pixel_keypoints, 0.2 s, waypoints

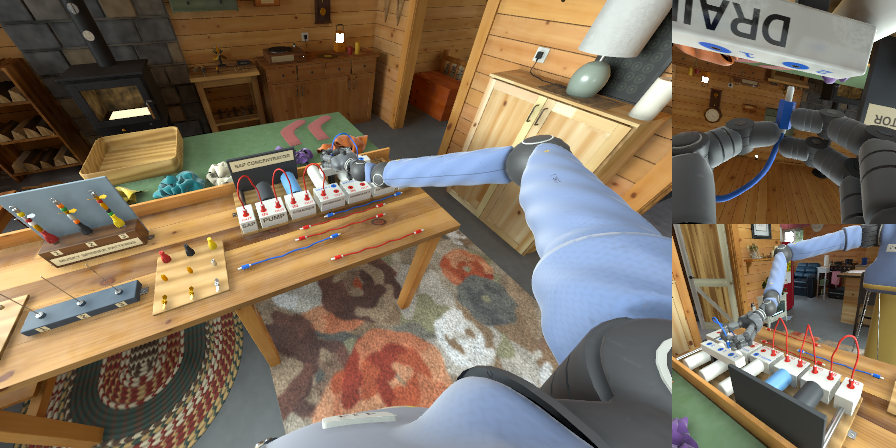R -23 -322 1131, -44 -47 76, -87 43 -24, 3, tips 0 -15 158, 15 15 161, -15 5 160. Base. Head -16 46. Camera 760, 0 -70 -71

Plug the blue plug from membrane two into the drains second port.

R506409508495396503493397506t500514492i500486493m500488493 B500500500
